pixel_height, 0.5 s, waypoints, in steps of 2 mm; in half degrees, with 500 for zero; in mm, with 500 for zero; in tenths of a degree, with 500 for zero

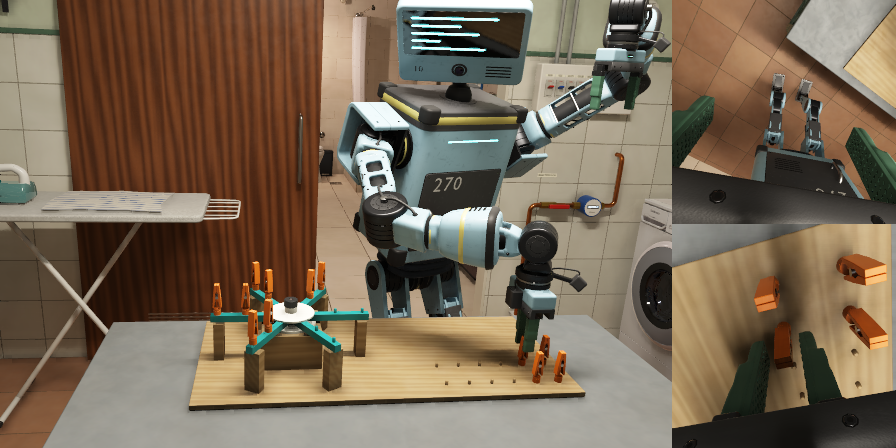R 396 522 1042, 0 100 0, 10 0 -100, 26. L 639 72 1355, 0 100 0, -88 0 -48, 110. Base. Camera 1445, 1 27 96, 100 -4 0

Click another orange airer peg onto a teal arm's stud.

R524339464500500500474 L612103687 B500500500
